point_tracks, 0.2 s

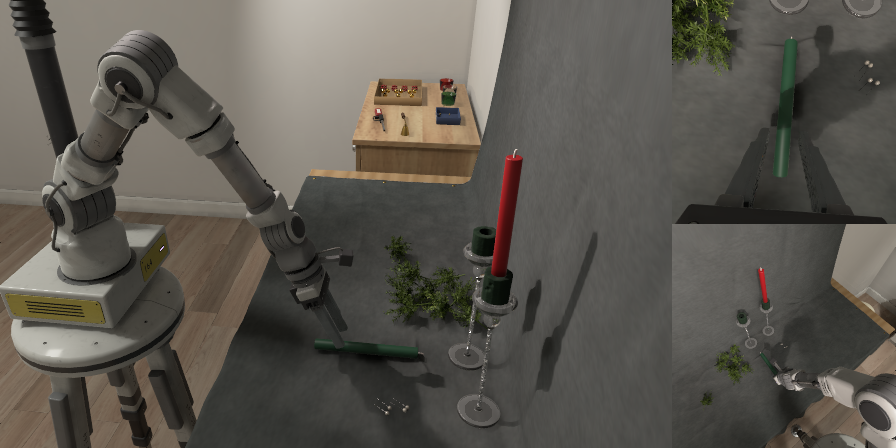R 7 211 1016, 41 82 40, -14 49 -86, 36. Camera 729, -1 -87 -50
0: (312.1, 284.1, 0.968)
1: (340.7, 322.8, 1.040)
2: (336.9, 342.2, 0.992)

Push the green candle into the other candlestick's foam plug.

0: (317.3, 292.8, 0.977)
1: (345.4, 330.9, 1.048)
2: (341.9, 349.8, 1.001)
